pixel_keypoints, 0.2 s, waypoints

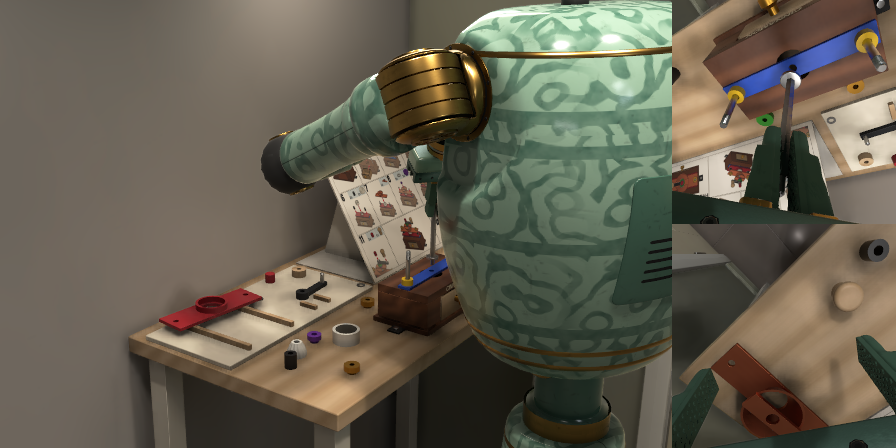R 392 -26 1892, 0 94 33, -92 13 -37, 106. L 171 -27 1649, -9 78 61, -97 7 -23, 7. Base. Camera 697, 0 -95 -32

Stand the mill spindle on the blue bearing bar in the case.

R699392500 L608397502592484502603482501 B500500500
